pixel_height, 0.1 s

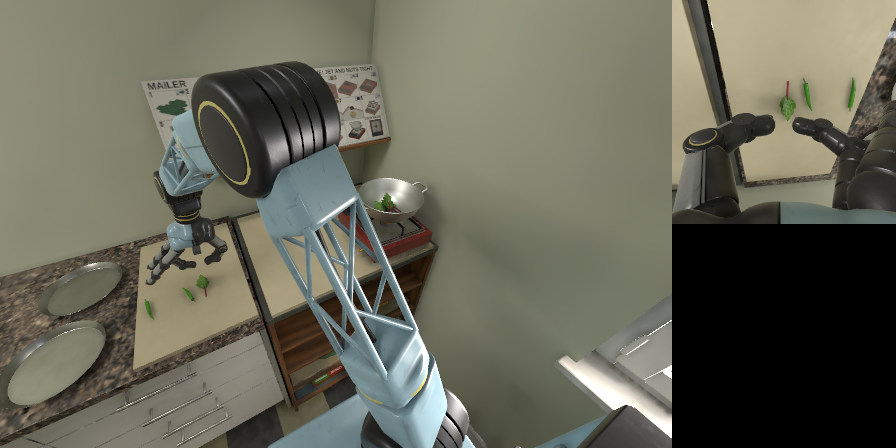R -415 584 528, -13 99 -3, -87 -13 -48, 21, tips 0 -23 158, 30 125 157, 0 21 160, -30 123 159. Camera 725, 0 63 78, 100 0 0

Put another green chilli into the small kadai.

R178275119501494498501t500500500i500500500m500500500r500502498
